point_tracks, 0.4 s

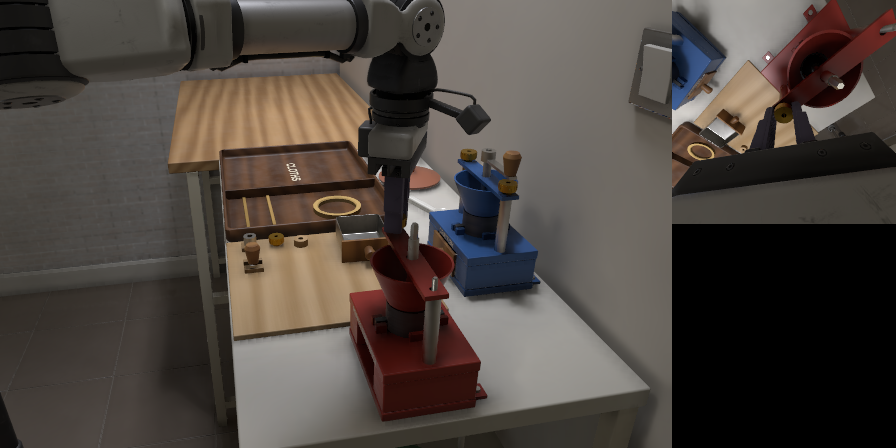R 73 -8 709, 1 90 44, -29 42 -86, 23. Camera 1328, -1 -90 -44
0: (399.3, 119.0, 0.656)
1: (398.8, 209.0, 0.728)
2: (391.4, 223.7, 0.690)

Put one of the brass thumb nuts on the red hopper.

0: (398.8, 117.8, 0.657)
1: (402.6, 213.8, 0.712)
2: (387.8, 216.6, 0.705)
